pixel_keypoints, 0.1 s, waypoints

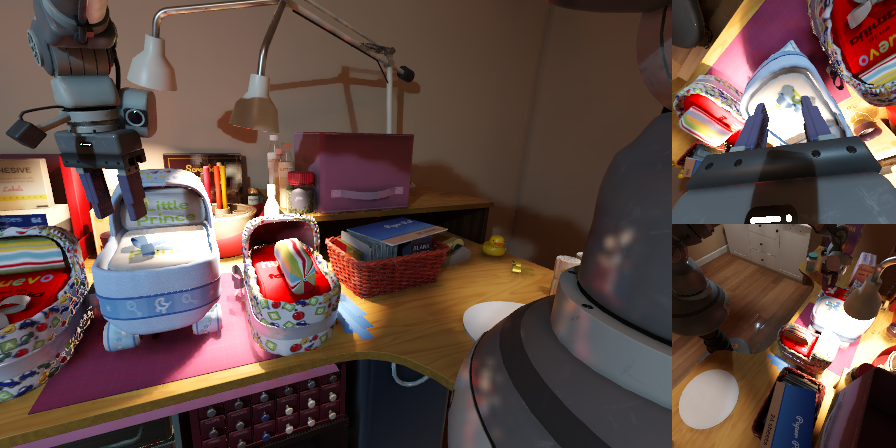R -340 -22 517, -1 90 43, -99 -6 10, 47. Camera 373, 2 -97 -26

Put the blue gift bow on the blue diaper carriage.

R250342455296467458255464459
